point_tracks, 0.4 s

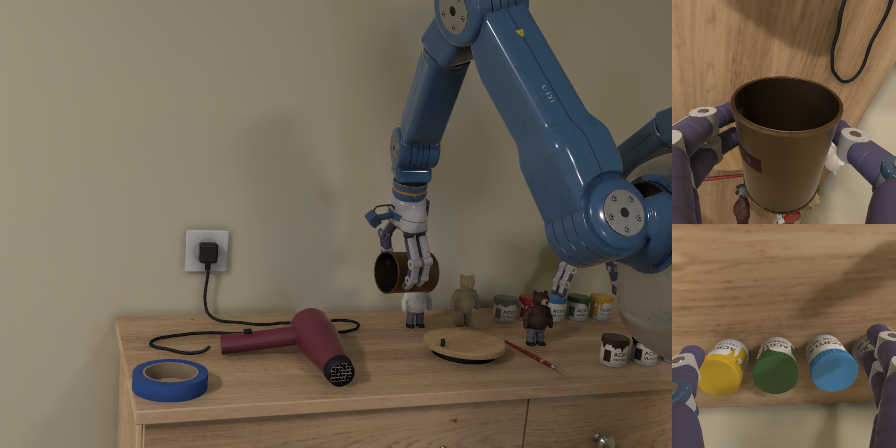R 545 140 1694, -8 98 17, -94 -2 -33, 126, tips 0 -75 146, 12 74 147, -12 74 147. L 114 82 1407, -7 89 45, -48 -43 77, 68, tips 0 44 146, 12 -41 147, -12 -41 147. Camera 467, 8 -98 -17
0: (594.6, 233.2, 1.674)
1: (615.0, 287.3, 1.719)
2: (558.6, 288.0, 1.670)
3: (0.000, -0.075, 0.146)
4: (0.012, 0.074, 0.147)
5: (-0.012, 0.074, 0.147)
10: (406.2, 208.5, 1.353)
11: (385.9, 257.3, 1.441)
12: (412.3, 280.5, 1.373)
13: (0.000, 0.044, 0.146)
14: (0.012, -0.041, 0.147)
15: (-0.012, -0.041, 0.147)

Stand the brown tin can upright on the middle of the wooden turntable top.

0: (594.7, 233.2, 1.674)
1: (615.1, 287.3, 1.719)
2: (558.6, 288.0, 1.670)
10: (403.7, 208.3, 1.356)
11: (384.7, 257.8, 1.440)
12: (405.0, 278.0, 1.383)
13: (0.000, 0.034, 0.145)
14: (0.012, -0.034, 0.146)
15: (-0.012, -0.033, 0.146)
